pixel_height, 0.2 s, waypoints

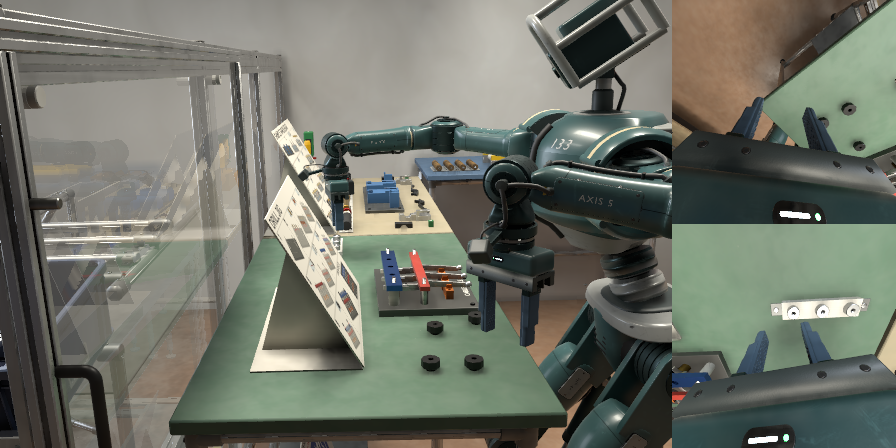R -9 400 1629, 1 100 -1, -15 1 99, 46. L 224 359 818, 0 100 0, -60 0 80, 56. Base. Camera 493, -1 24 97, 100 4 0

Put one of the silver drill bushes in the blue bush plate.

R335225082500516500500 L506328133 B500500500
